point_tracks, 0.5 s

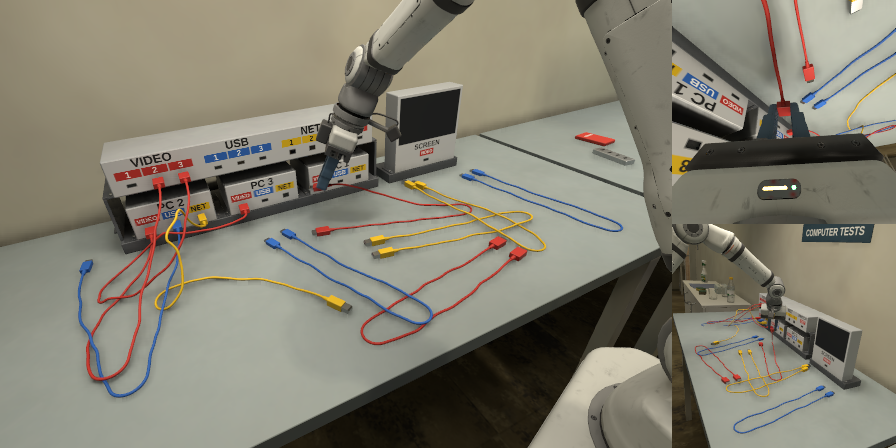R -25 -88 742, -37 79 50, -2 53 -85, 18. Camera 412, -5 -85 -53
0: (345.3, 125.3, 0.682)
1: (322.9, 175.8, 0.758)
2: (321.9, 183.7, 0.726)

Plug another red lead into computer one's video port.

0: (335.3, 100.0, 0.663)
1: (323.7, 155.6, 0.744)
2: (319.6, 159.3, 0.729)
